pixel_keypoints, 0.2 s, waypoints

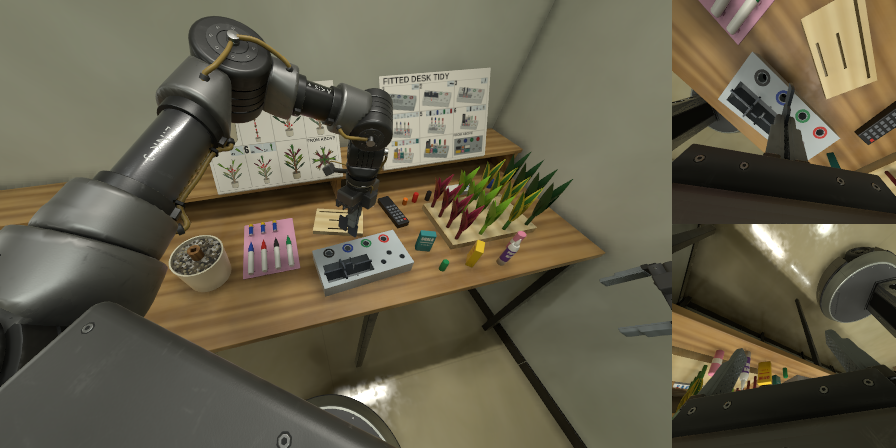R 610 174 516, -39 50 77, -37 68 -63, 110. L 47 -7 649, -7 72 69, 66 -49 57, 3. Base. Head 22 47. Camera 629, 0 -68 -73

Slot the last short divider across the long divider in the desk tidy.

R861594499 L531456452523510451519513460 B500500500 E500500
